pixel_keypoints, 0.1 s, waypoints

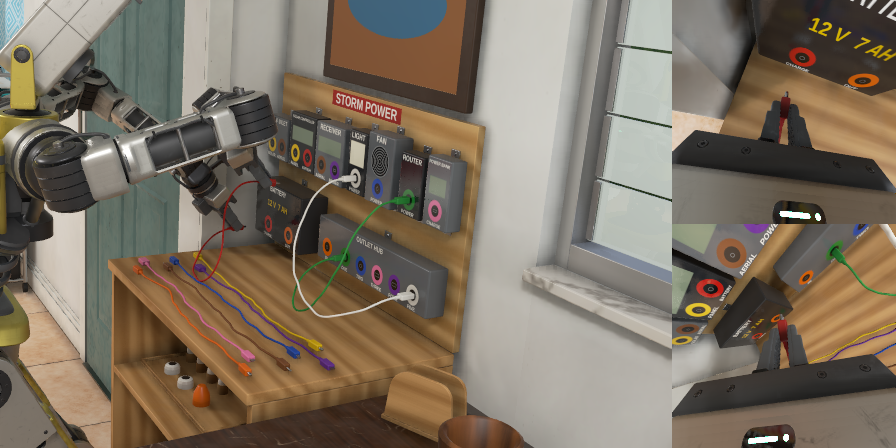R -148 -95 1889, 44 63 64, 14 66 -74, 12. L -234 0 2086, 45 67 59, 61 26 -75, 12. Base. Camera 665, 7 -96 -27

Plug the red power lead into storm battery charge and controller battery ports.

R408360512433410515435418520 L375442505405498504401495500 B500500500
